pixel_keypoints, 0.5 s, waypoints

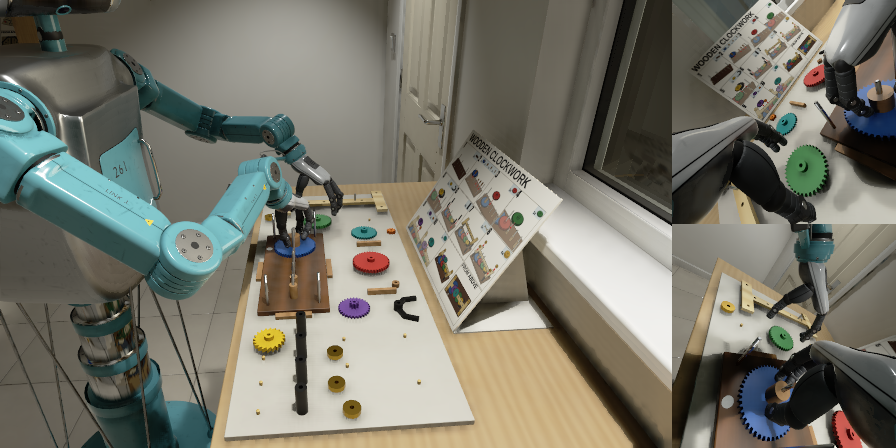R -98 32 1076, 1 89 46, 59 -38 71, 31, tips 15 23 124, 24 70 126, 6 70 125. L -51 -43 1204, 1 89 45, -96 -12 25, 86, tips 15 4 124, 24 -97 125, 6 -97 125. Base. Camera 564, -1 -89 -45

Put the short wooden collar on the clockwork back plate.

R455437491449516489466502494t501499500i500501500m500501500 Lt500500500i500500500m500500500 B500500500
